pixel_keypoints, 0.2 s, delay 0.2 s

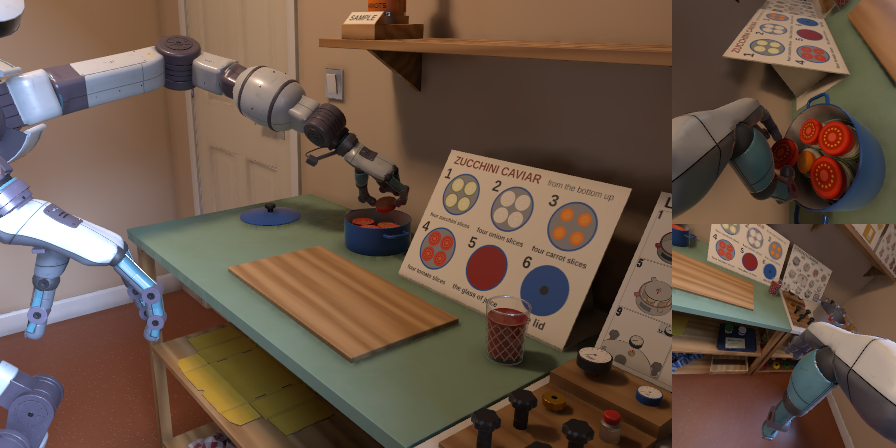R -299 124 764, 1 95 32, 100 -3 8, 119, tips 21 -14 152, 30 130 154, 6 130 155. L 128 -50 1557, 30 78 55, -85 -5 52, 31, tips 24 -23 137, 24 -94 139, 9 -55 84. Base. Camera 543, 0 -95 -32

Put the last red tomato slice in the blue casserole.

R247511500 L537428506541485505557486508t499499500i500502500m500500500 B500500500
